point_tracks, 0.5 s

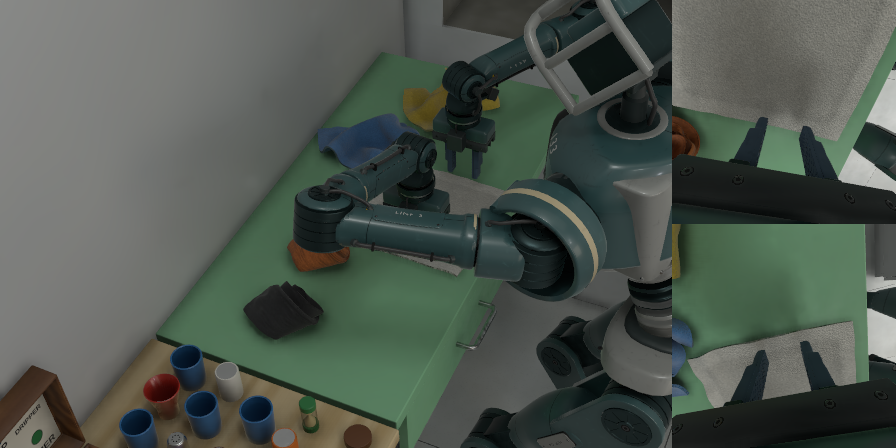R 251 -110 2057, 9 72 69, 87 28 -40, 41. L 150 31 1922, 8 73 68, 87 28 -40, 40. Base. Camera 2174, -8 -72 -68
0: (462.7, 118.8, 1.974)
1: (448.8, 163.0, 2.069)
2: (477.3, 171.0, 2.045)
10: (414.8, 190.6, 1.840)
11: (431.8, 244.4, 1.910)
12: (401.9, 235.0, 1.934)
base: (0.000, 0.000, 0.000)

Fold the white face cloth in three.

0: (470.0, 128.3, 1.981)
1: (455.9, 171.9, 2.076)
2: (484.3, 180.0, 2.052)
10: (422.2, 200.3, 1.847)
11: (439.0, 253.5, 1.916)
12: (409.2, 244.1, 1.940)
